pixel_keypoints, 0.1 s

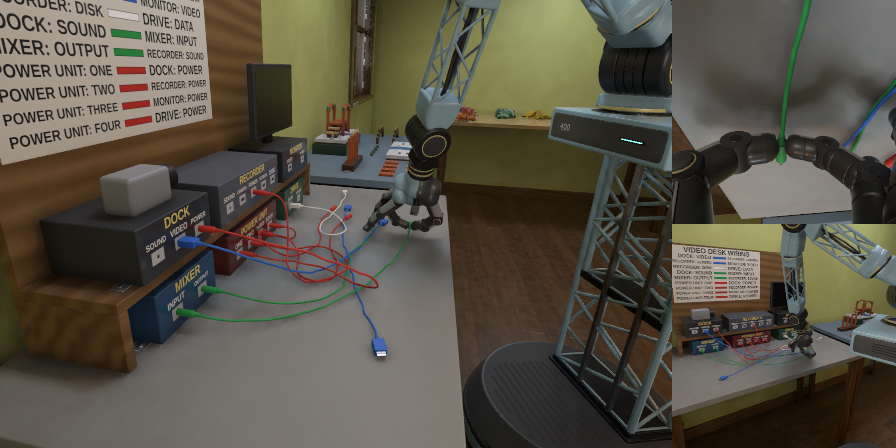R 193 8 1102, -2 72 69, -97 -19 17, 4, tips 0 -17 157, 30 106 171, 0 11 161, -30 95 176. Camera 421, 2 -93 -35

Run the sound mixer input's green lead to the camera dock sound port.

R579441494575495495569494494t500509495i500492505m500481488r500493503
